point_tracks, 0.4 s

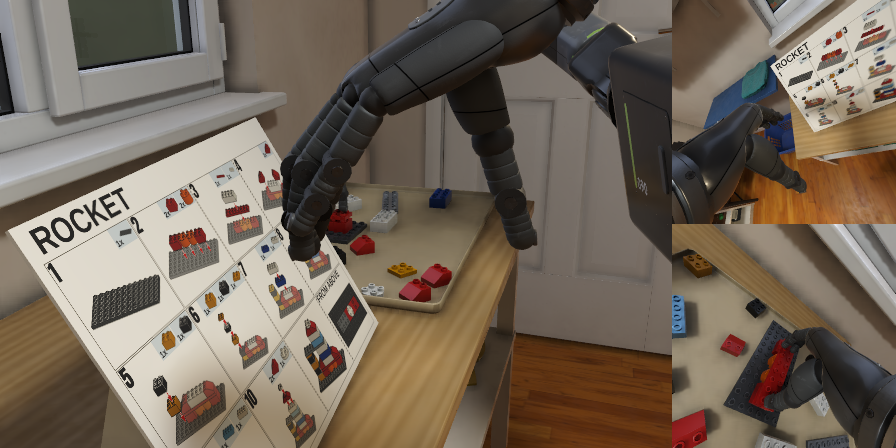R -33 -37 1194, 8 95 31, -92 -6 40, 83, tips 15 -2 124, 24 96 125, 4 95 121, -10 40 66, -21 39 60. L 44 2 383, 3 95 32, 99 1 -10, 96, tips 15 12 123, 21 -106 124, 4 -106 125, -13 -107 122, -28 -104 102. Base. Camera 406, -3 -95 -32
0: (310.3, 134.2, 1.157)
1: (343.1, 203.1, 1.174)
2: (290.1, 200.6, 1.214)
3: (0.015, -0.002, 0.124)
4: (0.024, 0.096, 0.125)
5: (0.004, 0.095, 0.121)
6: (-0.010, 0.040, 0.066)
7: (-0.021, 0.039, 0.060)
10: (415.5, 3.1, 0.344)
11: (518.5, 227.4, 0.378)
12: (311.2, 226.3, 0.389)
13: (0.015, 0.012, 0.123)
14: (0.021, -0.106, 0.124)
15: (0.004, -0.106, 0.125)
16: (-0.013, -0.107, 0.122)
17: (-0.028, -0.104, 0.102)
base: (0.000, 0.000, 0.000)

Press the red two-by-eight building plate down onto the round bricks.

0: (309.2, 128.4, 1.159)
1: (346.4, 195.3, 1.170)
2: (293.9, 197.2, 1.213)
4: (0.024, 0.095, 0.126)
5: (0.009, 0.096, 0.128)
10: (407.6, 3.6, 0.347)
11: (511.2, 226.5, 0.380)
12: (305.2, 225.8, 0.391)
